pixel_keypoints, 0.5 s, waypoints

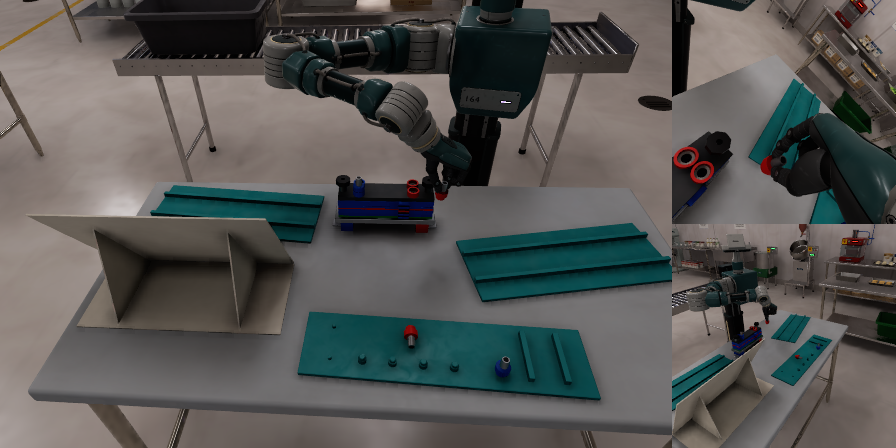R 223 -77 945, 4 74 67, 99 -12 8, 0, tips 17 37 124, 25 58 126, 7 45 63, -10 43 56, -22 42 51. Base. Camera 751, -4 -75 -66

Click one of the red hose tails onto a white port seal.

R585336581574410573584404579t507526488i495476489m500500500r500500500l500500500
